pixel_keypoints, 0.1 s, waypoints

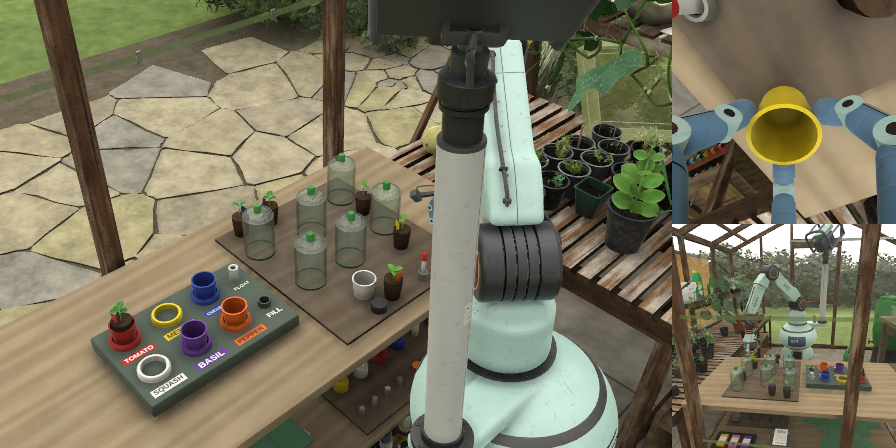R 257 19 1632, -1 79 61, 30 -58 76, 45, tips 0 -31 146, 27 15 146, -26 15 146. Base. Camera 1076, 1 -80 -60

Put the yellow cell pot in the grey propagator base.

R604420468596499472601479466t500508498i490494497m511494496 B500500500
